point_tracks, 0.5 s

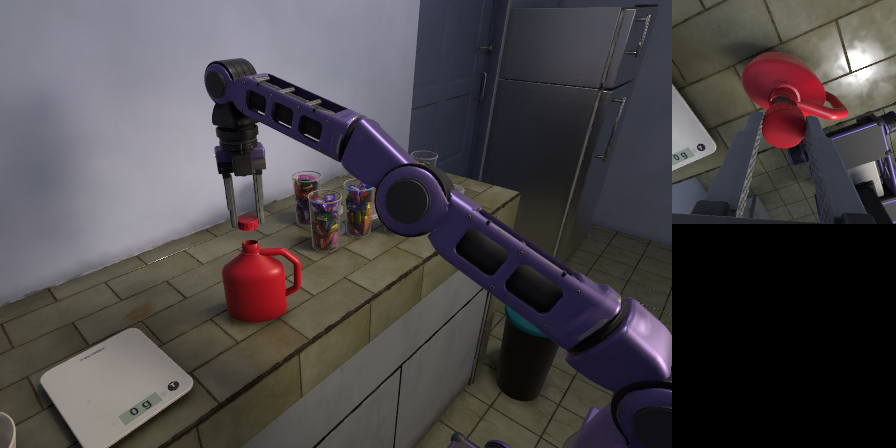R -165 -10 771, 0 89 45, 95 -15 28, 36. Camera 566, 0 -89 -46
0: (239.3, 155.4, 0.716)
1: (231.0, 219.7, 0.763)
2: (261.4, 215.4, 0.778)

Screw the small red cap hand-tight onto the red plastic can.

0: (242.4, 175.6, 0.737)
1: (243.6, 235.6, 0.789)
2: (254.2, 234.0, 0.794)
